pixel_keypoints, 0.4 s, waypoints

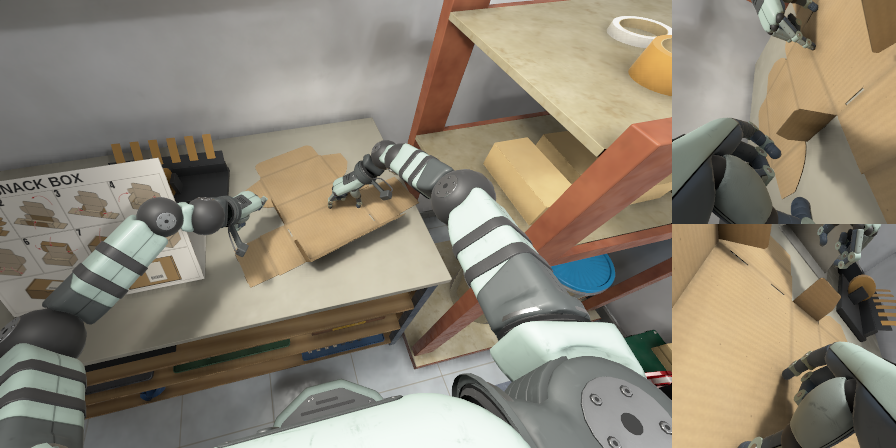R 23 -54 837, -1 57 82, -100 3 -3, 48, tips 13 -3 104, 12 78 105, 5 37 61, -9 34 55. L -216 -18 739, -22 33 92, -59 71 -39, 28, tips 13 -11 91, 13 -67 91, 5 -37 63, -9 -34 56. Base. Head -13 55. Camera 670, 0 -57 -82

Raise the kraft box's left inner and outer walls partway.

R508431509517474506497475507t500503500i500500501m500500499r500500499 L398514480399546485410528481t500500500m500500500r500500500 B500499500
